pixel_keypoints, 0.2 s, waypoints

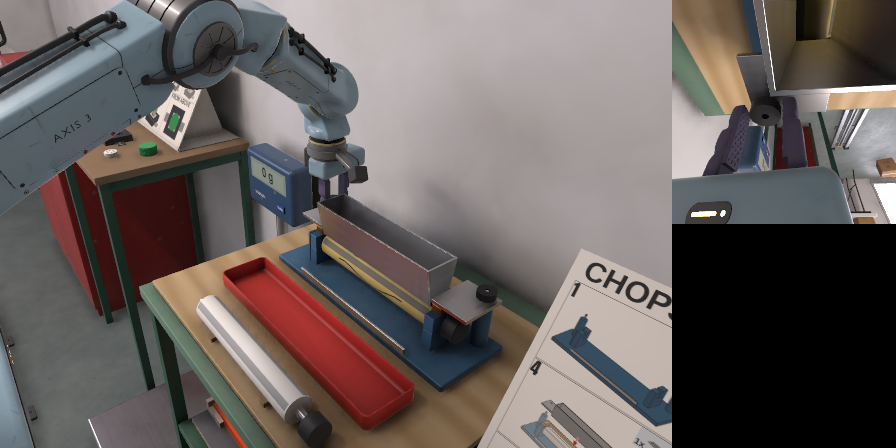R -15 -41 925, -1 87 49, -69 35 -63, 35. Base. Camera 533, 1 -87 -49

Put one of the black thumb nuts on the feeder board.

R489367506503459496474465516 B500500500
